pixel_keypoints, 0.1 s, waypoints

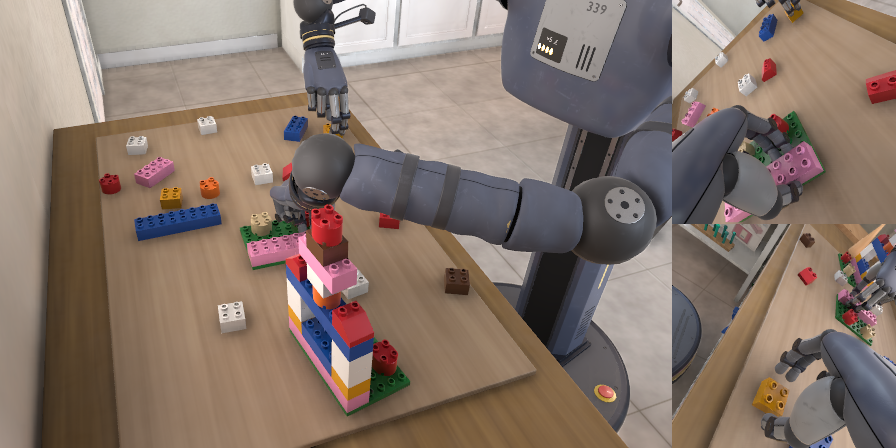R -4 -198 1119, -1 79 61, 25 60 -76, 44, tips 15 17 124, 24 76 125, 6 76 126, -10 40 66, -22 39 59. L -33 20 852, -2 77 63, 30 61 -73, 25, tips 15 -27 124, 23 -67 125, 5 -67 124, -10 -43 56, -22 -42 51. Base. Camera 576, 1 -79 -62

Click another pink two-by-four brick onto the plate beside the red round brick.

R496263504492339506501365502t499500500i501500500m500500500r500500499l500500500 L476429508480539514474519501t505465485i498518494m500517494r500500500l500500500 B500500500
